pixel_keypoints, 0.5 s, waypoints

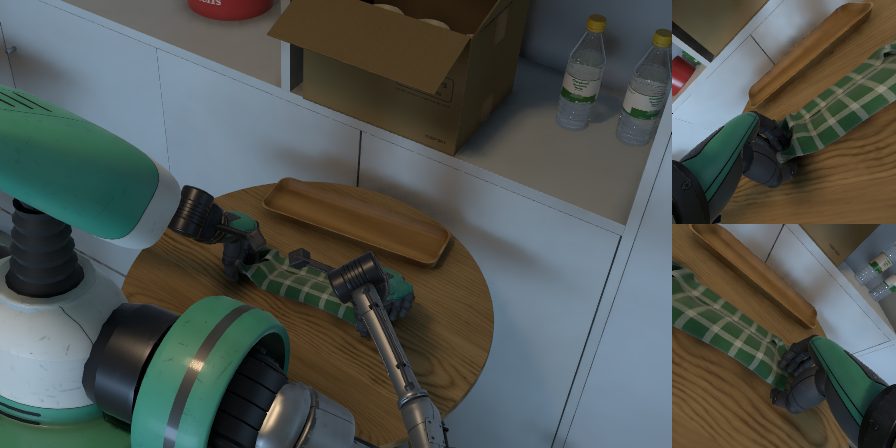R 57 152 1442, -3 74 67, 45 -59 67, 34, tips 15 22 124, 21 70 125, 4 72 125, -12 72 122, -28 74 109. L -160 72 1521, -3 75 66, -45 58 -68, 29, tips 15 -25 124, 21 -68 125, 4 -69 125, -13 -69 122, -28 -72 110. Base. Camera 1862, 3 -75 -66

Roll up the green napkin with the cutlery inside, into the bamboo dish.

R540563504530654507539632499t500511500i500491501m500491500r500491500l500492500 L403484503399574506411554501t500494500i500506501m500507500r500508500l500509500 B500500500
